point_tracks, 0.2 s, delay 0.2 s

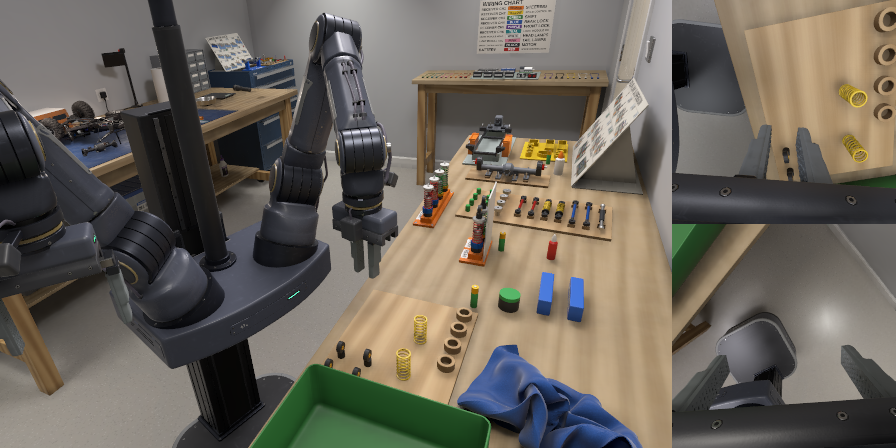R -321 125 542, 8 89 46, -91 25 -32, 110. L 56 80 817, 7 89 46, 74 26 -62, 24. Base. Camera 589, -7 -89 -45
0: (33.4, 240.0, 0.487)
1: (128.1, 309.2, 0.563)
2: (9.9, 343.4, 0.521)
10: (362.6, 207.4, 0.762)
11: (375.1, 270.3, 0.803)
12: (356.4, 262.7, 0.831)
base: (0.000, 0.000, 0.000)

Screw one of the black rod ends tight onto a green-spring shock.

0: (32.8, 240.5, 0.487)
1: (127.8, 309.6, 0.563)
2: (9.4, 344.0, 0.521)
10: (334.6, 242.1, 0.713)
11: (351.1, 305.7, 0.758)
12: (328.6, 299.5, 0.778)
